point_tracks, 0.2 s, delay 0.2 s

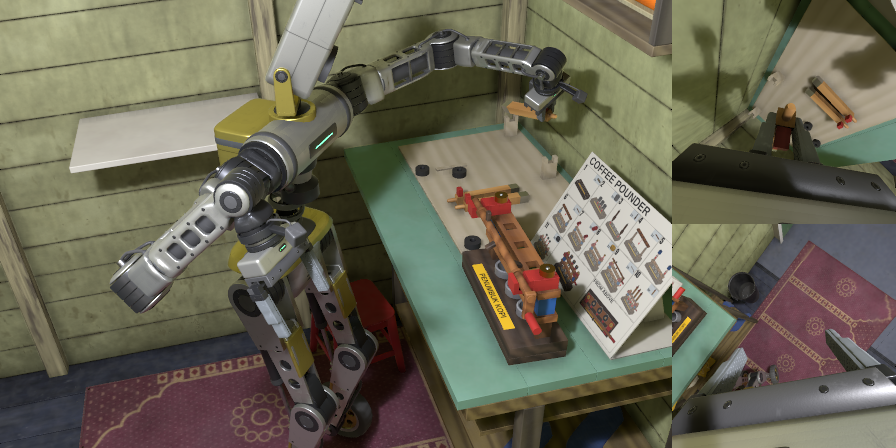R -53 128 1130, 43 84 33, -48 52 -71, 110. L 536 -285 1841, 22 40 89, -74 67 -11, 23. Base. Camera 1162, -7 -82 -57
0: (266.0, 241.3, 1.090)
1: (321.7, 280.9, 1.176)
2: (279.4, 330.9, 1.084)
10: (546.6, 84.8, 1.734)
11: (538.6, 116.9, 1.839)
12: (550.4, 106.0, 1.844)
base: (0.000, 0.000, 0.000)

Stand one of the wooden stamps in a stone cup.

0: (266.0, 241.4, 1.090)
1: (321.6, 281.1, 1.176)
2: (279.2, 331.1, 1.084)
10: (558.7, 95.6, 1.639)
11: (561.6, 126.6, 1.738)
12: (565.6, 120.0, 1.741)
